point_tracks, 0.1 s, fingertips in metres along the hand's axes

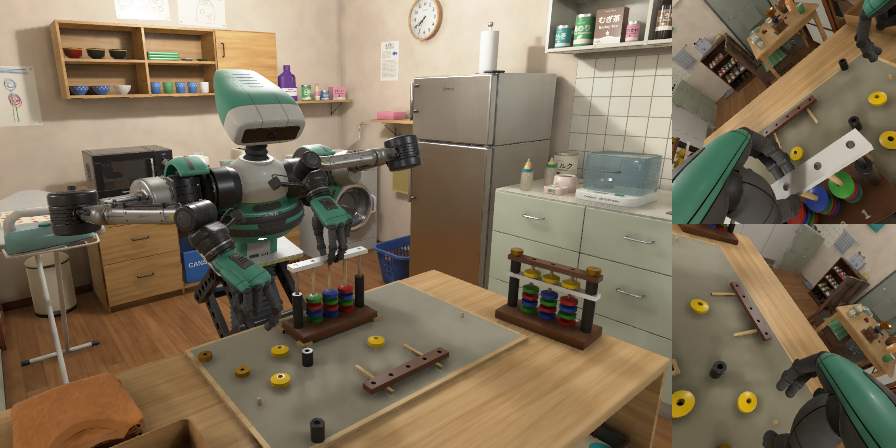R -150 178 892, 2 96 27, 91 9 -40, 46, tips 15 16 124, 23 77 125, 7 77 126, -10 41 66, -21 39 59. L -18 74 1104, 1 96 27, -60 -21 78, 21, tips 15 -29 124, 24 -65 125, 7 -65 125, -10 -43 56, -22 -42 50. Base. Camera 557, -2 -96 -27
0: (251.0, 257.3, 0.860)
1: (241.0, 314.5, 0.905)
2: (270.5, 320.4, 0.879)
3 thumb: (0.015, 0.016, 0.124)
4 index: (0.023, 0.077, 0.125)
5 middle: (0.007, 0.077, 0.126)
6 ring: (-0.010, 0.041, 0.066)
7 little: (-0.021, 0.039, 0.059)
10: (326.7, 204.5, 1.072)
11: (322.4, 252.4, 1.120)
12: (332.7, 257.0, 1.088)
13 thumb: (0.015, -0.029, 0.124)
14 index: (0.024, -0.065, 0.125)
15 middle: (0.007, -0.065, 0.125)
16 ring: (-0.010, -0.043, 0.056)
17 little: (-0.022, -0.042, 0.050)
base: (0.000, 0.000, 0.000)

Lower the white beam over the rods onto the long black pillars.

0: (251.0, 257.3, 0.860)
1: (240.9, 314.5, 0.905)
2: (270.6, 320.4, 0.879)
3 thumb: (0.014, 0.016, 0.124)
7 little: (-0.022, 0.039, 0.060)
10: (326.8, 206.4, 1.073)
11: (324.3, 255.0, 1.115)
12: (330.9, 258.0, 1.095)
13 thumb: (0.016, -0.043, 0.120)
14 index: (0.023, -0.057, 0.123)
15 middle: (0.006, -0.059, 0.123)
16 ring: (-0.010, -0.042, 0.056)
17 little: (-0.022, -0.042, 0.051)
